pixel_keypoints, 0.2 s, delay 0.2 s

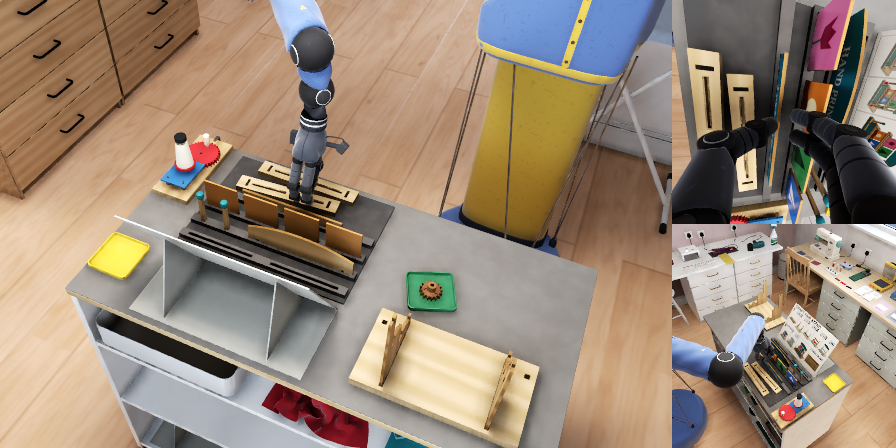R -70 -75 1590, -11 80 59, -32 53 -78, 15, tips 0 -20 177, 15 17 178, -15 18 178. Base. Camera 2095, 3 -67 -74

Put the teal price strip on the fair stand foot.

R461394519460451519453464517t500500500i500500500m500500500 B500500500
